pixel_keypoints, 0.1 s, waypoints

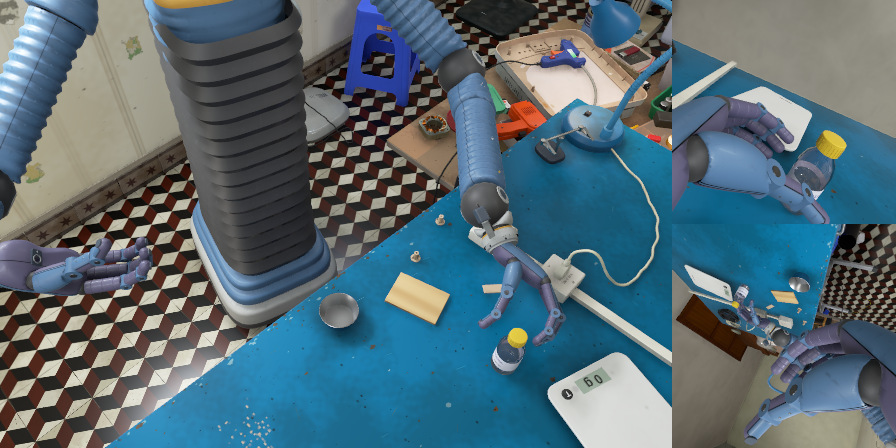R -258 37 670, 91 -29 -29, 37 29 88, 55, tips 15 6 144, 23 77 142, 6 77 142, -10 77 137. L 297 178 946, -33 91 -26, -93 -25 28, 76, tips 15 4 142, 23 -87 142, 6 -87 142, -10 -88 137. Camera 916, 0 -62 -79

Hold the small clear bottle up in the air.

R210582500264532503306554497t500499500i500500500m500500500r500500500 L689567498642652497703679497t500500500i500500500m500500500r500500500
